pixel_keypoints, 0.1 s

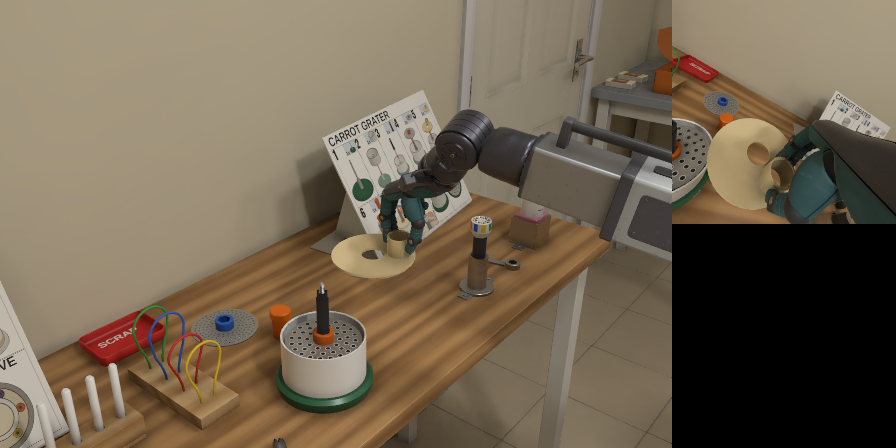R 104 25 1187, -3 90 42, -53 -37 76, 32, tips 15 22 122, 24 70 123, 7 69 122, -8 28 64, -17 31 56. Base. Camera 1635, -2 -90 -44

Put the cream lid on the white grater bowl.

R556403492560513498542503483t502515496i499491499m500495499r500500500l501500501 B500500500
